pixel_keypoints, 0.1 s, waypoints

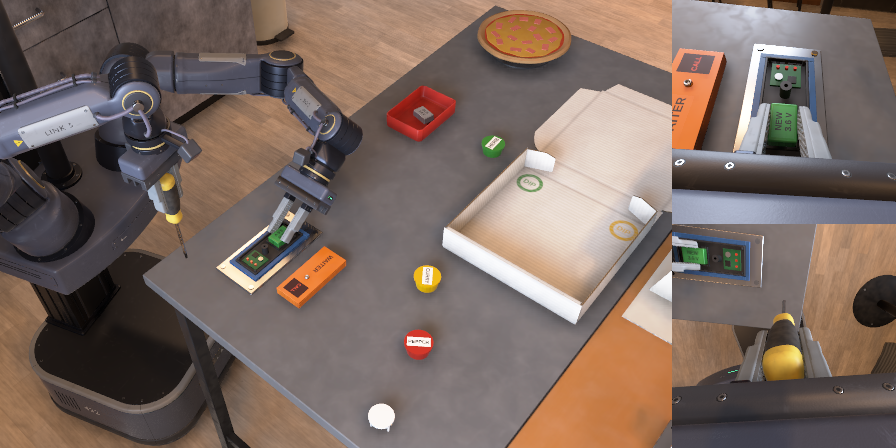R -276 -44 1208, 4 67 74, -50 65 -57, 29. L -108 15 1424, -52 85 2, -75 -47 47, 27. Camera 1085, -4 -68 -74

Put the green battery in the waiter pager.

R316376500337453493329464507 L476430498440505494447512503
